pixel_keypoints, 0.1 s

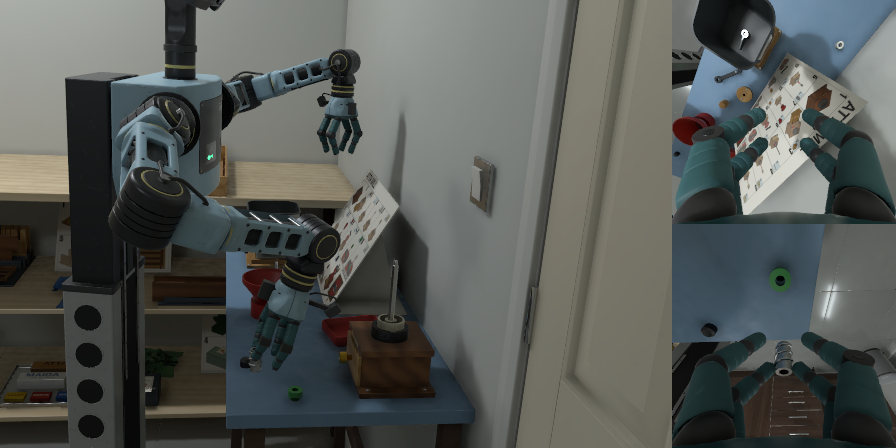R -120 223 1271, -38 90 21, 12 27 -96, 35, tips 19 -26 131, 19 26 131, -19 17 130, -19 -18 130. L 8 -201 1926, -6 96 26, 75 -13 65, 37, tips 19 26 131, 19 -26 131, -19 -26 131, -19 26 132. Base. Camera 653, 6 -96 -27

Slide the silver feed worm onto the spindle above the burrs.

R474554492450633501445654496i500500500m500491497r500508497 L505317500509384499495386501t500500500i500500500m500500500r500500500 B500500500
